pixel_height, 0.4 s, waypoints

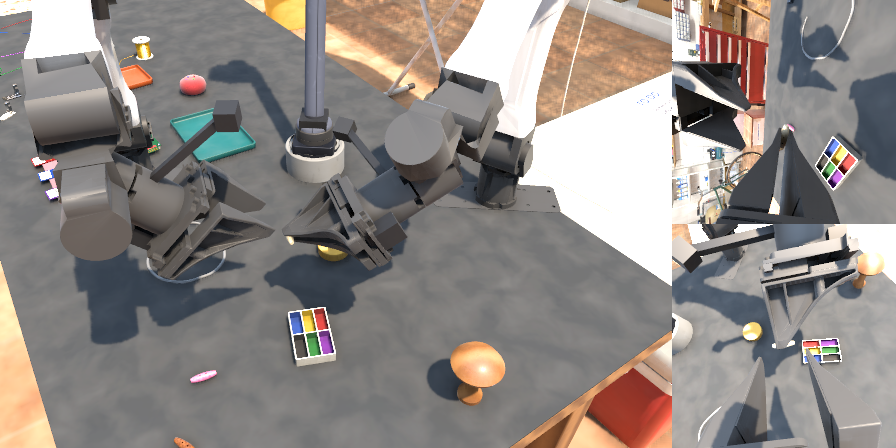R -85 414 499, 68 70 21, 30 0 -95, 46. L -50 450 515, -83 50 -24, 47 87 16, 7. Camera 575, 0 65 76, 100 0 0

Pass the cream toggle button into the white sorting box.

R283232124500502500500 L293229124500500500493
